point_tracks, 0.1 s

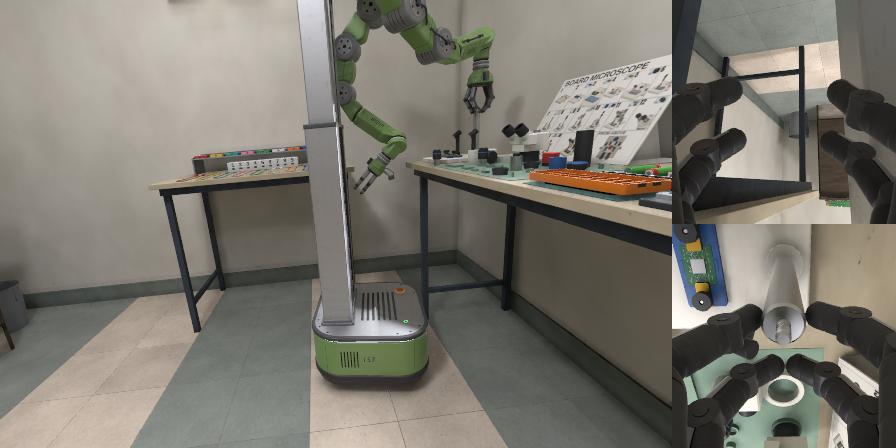R 584 -467 1272, 8 96 26, 99 -9 4, 24, tips 18 -19 146, 18 21 146, -18 9 146, -18 -8 146. L 112 -165 1416, -59 73 34, -21 27 -94, 50, tips 18 33 147, 18 -33 147, -18 -33 147, -18 33 147. Base. Camera 943, -8 -96 -26
0: (479.3, 76.8, 1.241)
1: (472.9, 109.1, 1.271)
2: (483.4, 108.2, 1.273)
3: (0.018, -0.019, 0.146)
4: (0.018, 0.021, 0.146)
5: (-0.018, 0.009, 0.146)
6: (-0.018, -0.008, 0.146)
10: (376.4, 165.8, 1.375)
11: (358.5, 188.0, 1.383)
12: (360.6, 185.5, 1.449)
13: (0.018, 0.033, 0.147)
14: (0.018, -0.033, 0.147)
15: (-0.018, -0.033, 0.147)
16: (-0.018, 0.033, 0.147)
base: (0.000, 0.000, 0.000)

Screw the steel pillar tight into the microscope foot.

0: (479.4, 76.9, 1.241)
1: (471.7, 109.3, 1.270)
2: (484.8, 108.2, 1.273)
3: (0.019, -0.026, 0.145)
4: (0.018, 0.028, 0.146)
5: (-0.018, 0.022, 0.146)
6: (-0.018, -0.021, 0.146)
